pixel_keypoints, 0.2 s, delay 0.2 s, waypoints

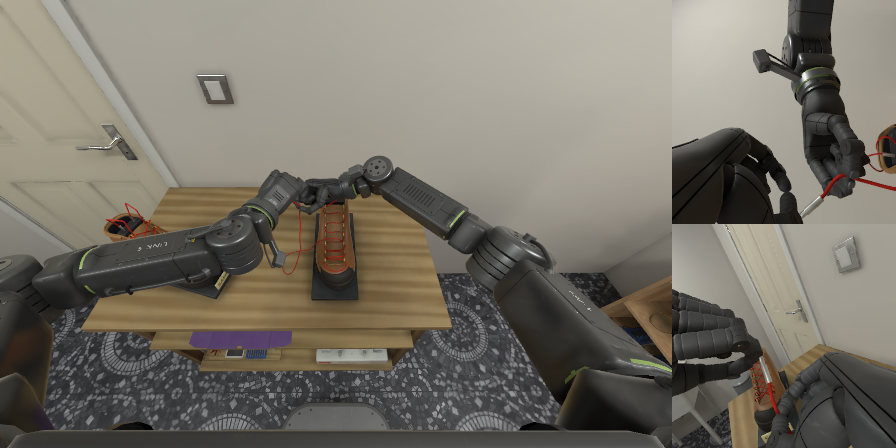R -88 -33 577, -65 76 -8, -70 -55 45, 0, tips 15 32 91, 16 43 92, 5 37 55, -9 35 49, -18 34 44. L -106 -76 542, -18 -27 95, -70 71 7, 0, tips 15 -30 91, 16 -44 92, 6 -37 57, -8 -35 50, -18 -34 46. Base. Head 0 50. Camera 719, 0 -64 -77

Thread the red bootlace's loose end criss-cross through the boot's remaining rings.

R495421502t501506497i500495497m500500500r501500501l500500500 L450461497446454498455440498t500503500i499491500m499500505r500500504l500501503 B500500500 E500500
